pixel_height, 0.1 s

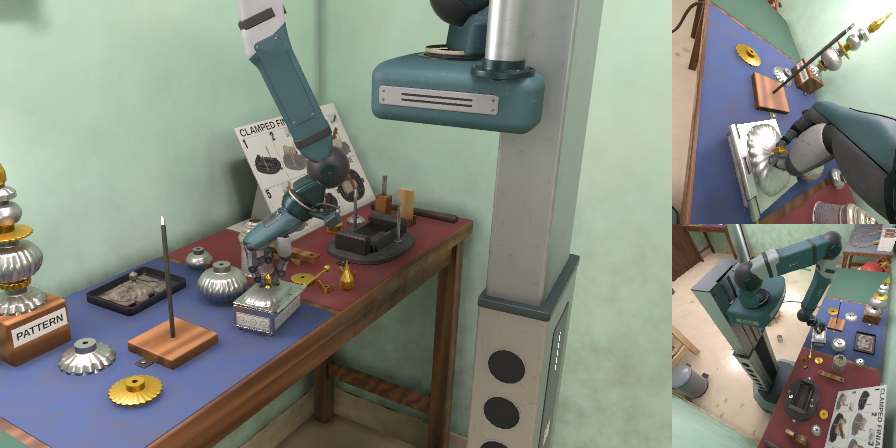R -122 526 1128, -1 100 10, -98 1 -22, 3, tips 16 33 124, 16 57 125, 6 45 63. Base. Camera 611, 0 35 94, 100 -1 0

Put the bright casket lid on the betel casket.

R265279085500500500497t502513496i502487496m500499501
